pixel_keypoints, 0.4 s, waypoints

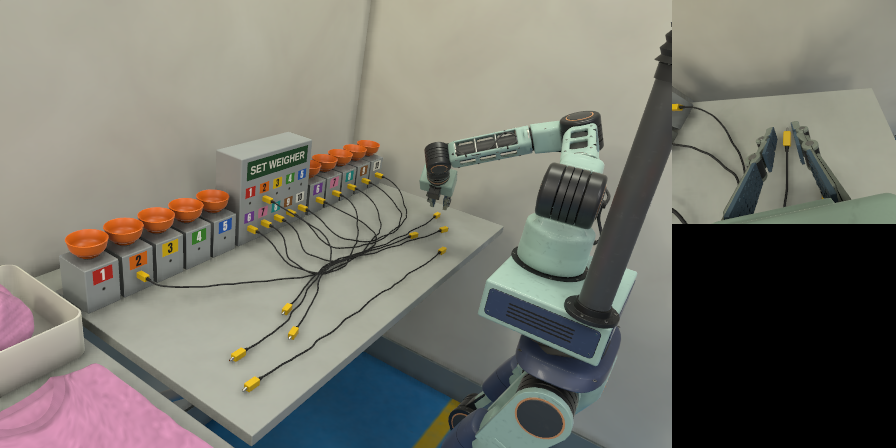R 320 -67 1735, 18 38 91, 92 25 -29, 28. Camera 1518, 11 -90 -42

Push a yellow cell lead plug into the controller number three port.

R599455508592477507607482507
